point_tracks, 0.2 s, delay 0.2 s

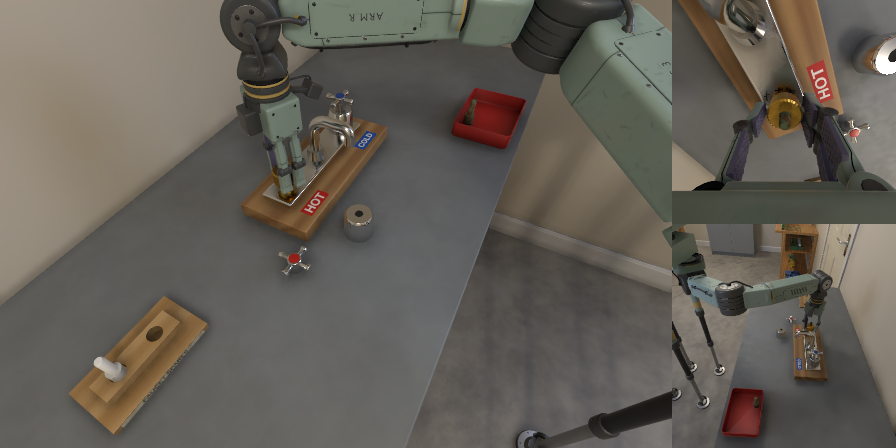R -90 -91 605, 3 64 77, 59 61 -53, 46. Base. Camera 1243, -3 -64 -77
0: (270.5, 107.6, 0.512)
1: (273.0, 160.0, 0.622)
2: (292.5, 180.5, 0.587)
base: (0.000, 0.000, 0.000)

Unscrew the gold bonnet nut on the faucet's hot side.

0: (269.7, 107.4, 0.512)
1: (275.8, 161.9, 0.618)
2: (289.4, 177.9, 0.590)
